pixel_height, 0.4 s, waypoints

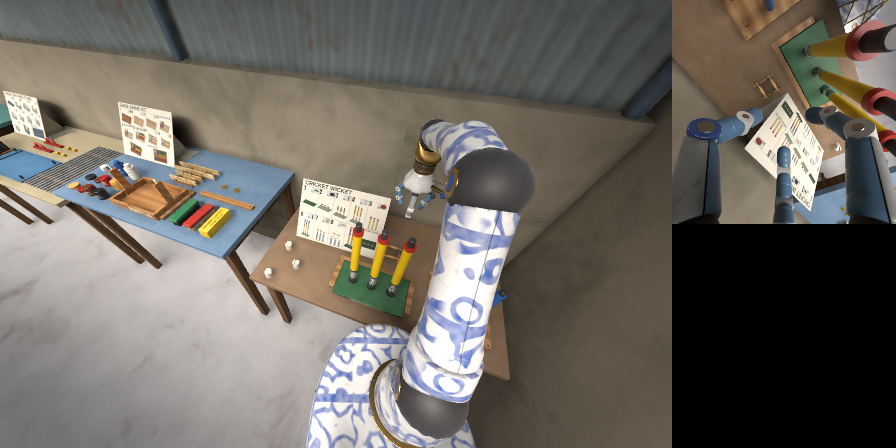R 248 524 539, 0 100 0, -99 0 -14, 56, tips 0 -36 146, 32 18 147, -32 18 147. Base. Camera 918, 0 75 66, 100 0 0

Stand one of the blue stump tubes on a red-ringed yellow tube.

R436228335500507500499i500500500m500501500 B500500500
